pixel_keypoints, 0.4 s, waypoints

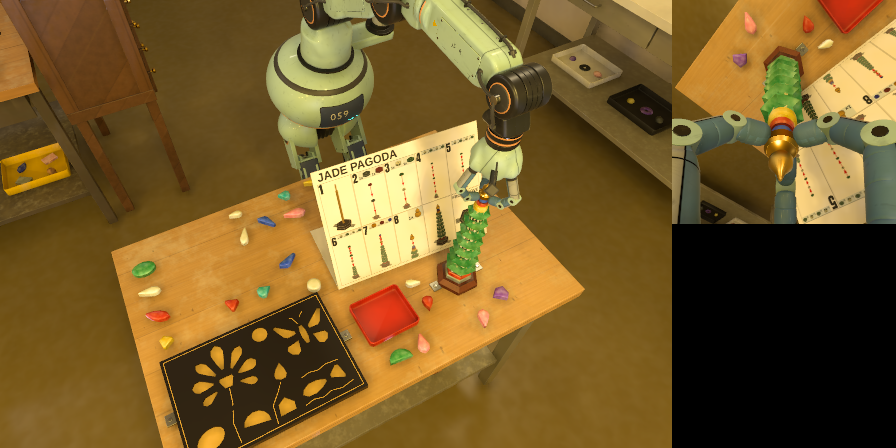R 289 -52 953, 2 61 79, -68 -57 46, 21, tips 0 -20 132, 15 8 132, -15 10 132. Base. Camera 1029, -2 -61 -79

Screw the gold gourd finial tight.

R659391500652464502637451498t500498500i501501500m499500500 B500500500
